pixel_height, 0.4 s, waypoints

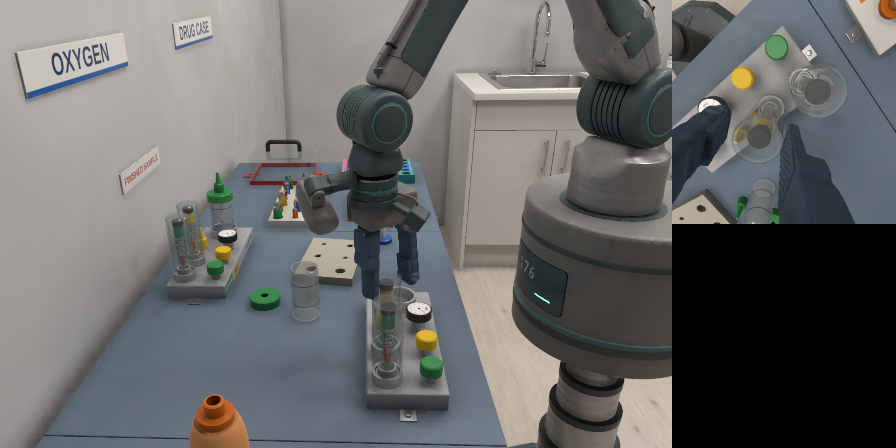R 47 399 689, 1 100 1, -86 1 -52, 52. Base. Camera 549, -1 40 92, 100 2 0

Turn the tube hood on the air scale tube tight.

R386291150499390500500 B501499500
